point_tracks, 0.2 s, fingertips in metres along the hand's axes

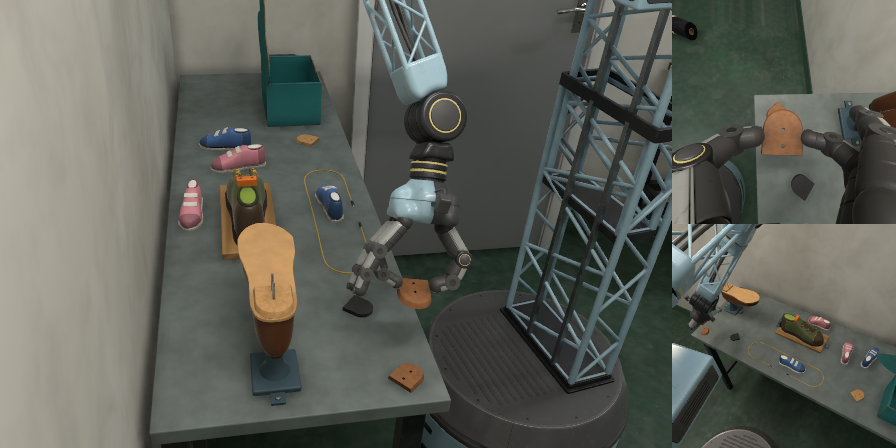R 128 104 1046, -12 99 0, -98 -12 -13, 44, tips 0 -36 159, 30 94 176, 0 31 161, -30 95 176. Camera 818, 4 -83 -56
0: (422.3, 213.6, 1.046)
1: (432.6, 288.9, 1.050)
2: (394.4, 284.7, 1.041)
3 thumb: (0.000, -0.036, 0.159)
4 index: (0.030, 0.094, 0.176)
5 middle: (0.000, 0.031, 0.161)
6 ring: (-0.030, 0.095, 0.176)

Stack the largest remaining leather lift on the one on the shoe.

0: (412.4, 184.9, 1.008)
1: (416.3, 262.6, 1.014)
2: (386.0, 258.4, 1.005)
3 thumb: (0.000, -0.030, 0.156)
4 index: (0.030, 0.095, 0.177)
5 middle: (0.000, 0.021, 0.156)
